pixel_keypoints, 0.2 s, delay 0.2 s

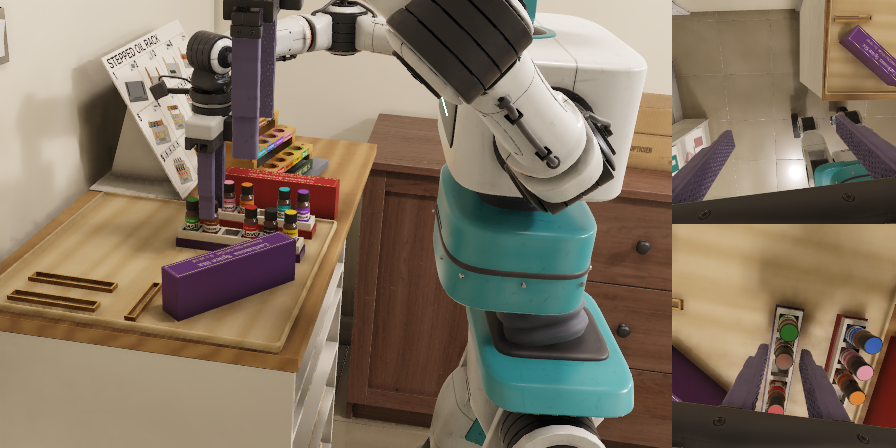R -208 -30 1385, -6 91 41, 17 -39 90, 40. L -85 -104 863, -6 91 41, 4 -41 91, 128. Base. Camera 631, 6 -91 -41

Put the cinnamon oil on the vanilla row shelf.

R376371500373478511378468490 L421177500 B500500500
